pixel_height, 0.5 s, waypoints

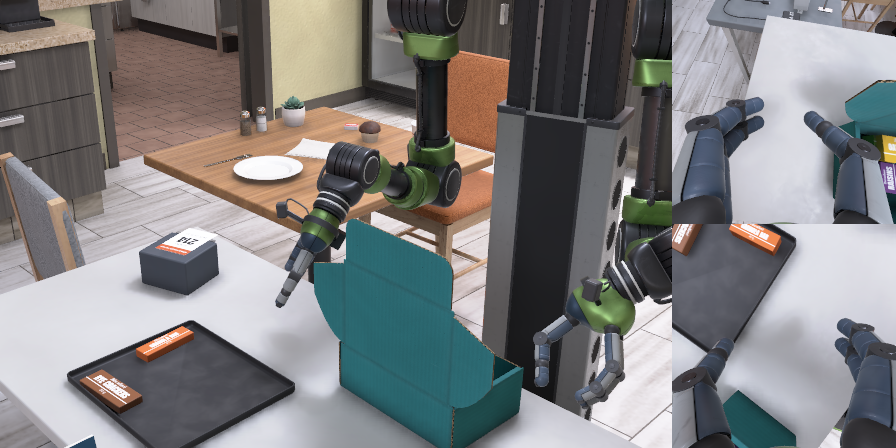R -87 700 1338, -47 88 3, 13 4 99, 114, tips 0 -66 145, 12 65 146, -12 65 146. L 295 646 940, -49 69 -53, -74 0 68, 44, tips 0 31 145, 12 -30 147, -12 -30 147. Base. Camera 825, 0 40 92, 100 1 0

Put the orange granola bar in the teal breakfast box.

R165305092498567483500i500501500 L563383179500500500501t500500500i500500500m500500500 B500500500
